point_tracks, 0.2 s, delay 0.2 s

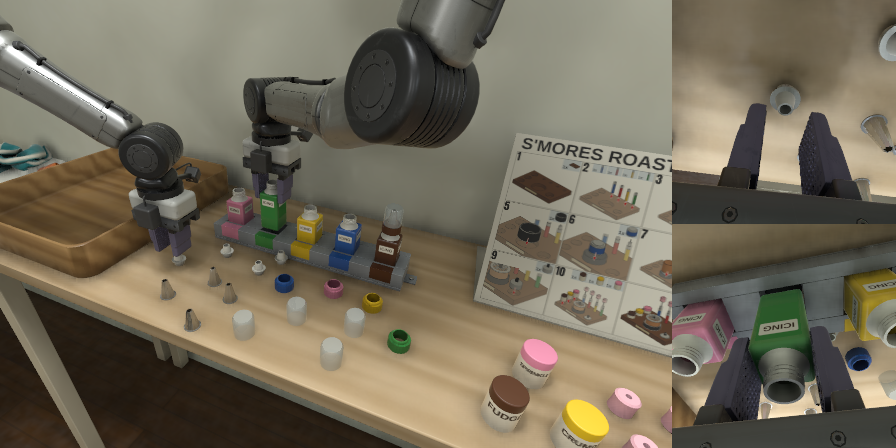R -123 -63 691, -6 86 51, 93 24 -29, 39. L -294 35 637, -6 86 51, 94 22 -26, 28. Base. Camera 422, 6 -86 -51
0: (270.4, 129.9, 0.630)
1: (259.2, 187.6, 0.700)
2: (285.7, 194.0, 0.683)
10: (158.7, 181.0, 0.576)
11: (182.8, 245.4, 0.630)
12: (160.8, 239.2, 0.643)
base: (0.000, 0.000, 0.000)

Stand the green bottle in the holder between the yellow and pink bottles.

0: (270.8, 143.8, 0.643)
1: (260.4, 199.3, 0.712)
2: (285.1, 205.5, 0.696)
10: (158.6, 181.0, 0.576)
11: (182.7, 245.3, 0.630)
12: (160.8, 239.2, 0.643)
